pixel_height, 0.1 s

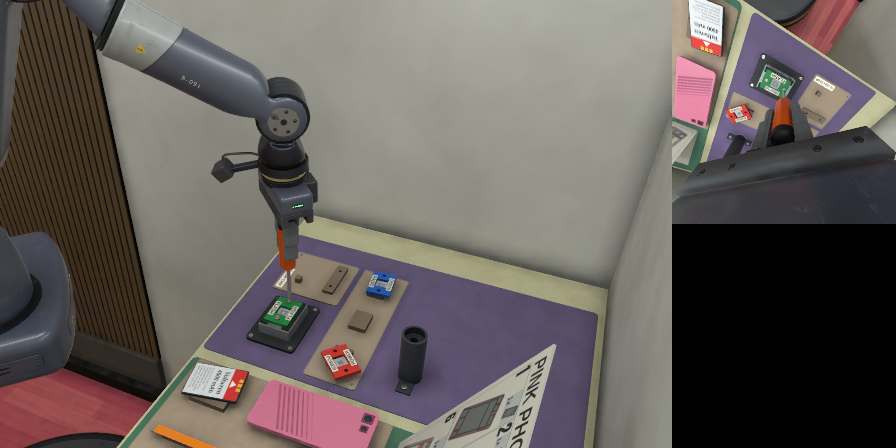R -66 571 754, 1 100 0, -38 1 93, 23. Base. Camera 714, 1 57 82, 100 -1 0

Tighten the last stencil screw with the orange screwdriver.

R286245143500446500491
